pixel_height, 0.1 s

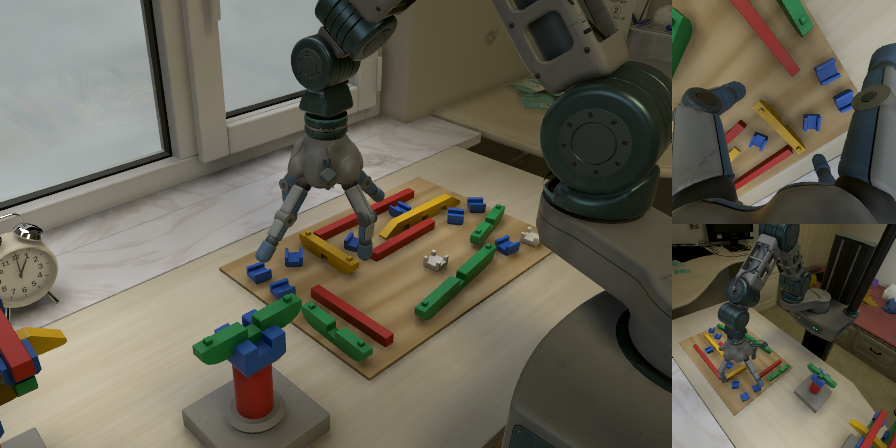R -12 494 821, 0 100 -1, -74 0 68, 133, tips 0 -76 157, 124 0 138, 0 76 157, -124 0 139. Base. Camera 568, 0 51 86, 100 -1 0

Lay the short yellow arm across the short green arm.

R327232058501510500501t500500500i500500501m500500500r500500500 B500500500
